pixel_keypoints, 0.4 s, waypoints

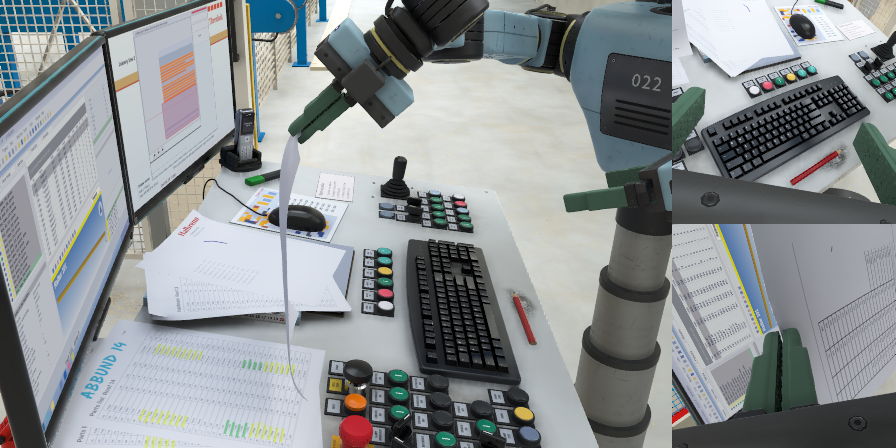R -39 -109 777, -73 59 33, 68 68 28, 1. L 315 -41 814, -69 10 72, 68 -27 68, 110. Camera 578, -1 -90 -43

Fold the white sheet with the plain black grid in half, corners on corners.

R543303521461395521471410520 L855472522
